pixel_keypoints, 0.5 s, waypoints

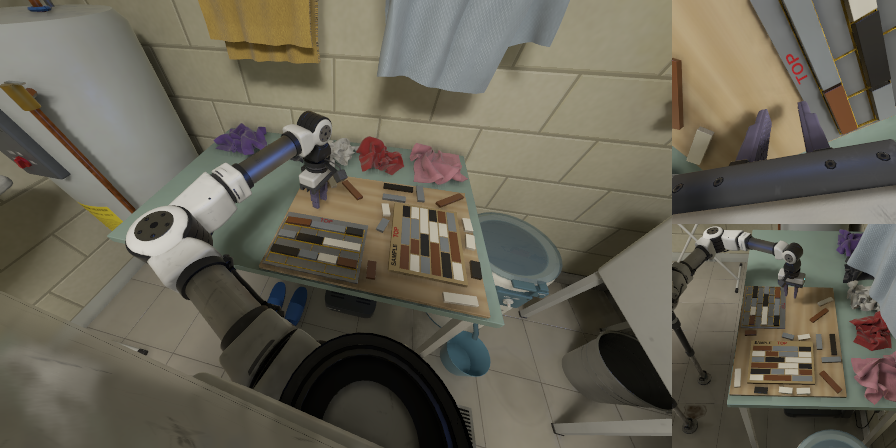R -50 -73 687, 0 66 75, -49 65 -57, 32. Base. Camera 1320, 0 -66 -76

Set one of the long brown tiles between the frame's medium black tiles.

R513389605517433584505441601 B500500500
